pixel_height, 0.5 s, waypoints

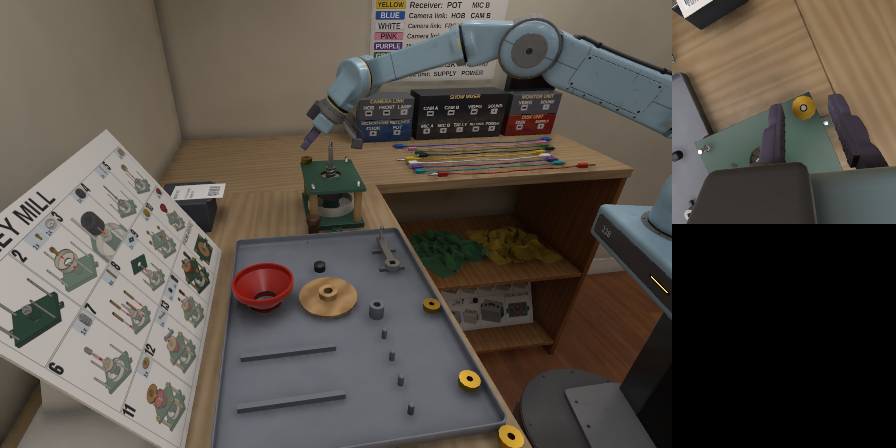R -69 295 884, -62 78 6, 9 0 100, 39. Camera 451, 0 50 86, 100 0 0

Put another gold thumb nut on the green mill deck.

R317130207500477496500
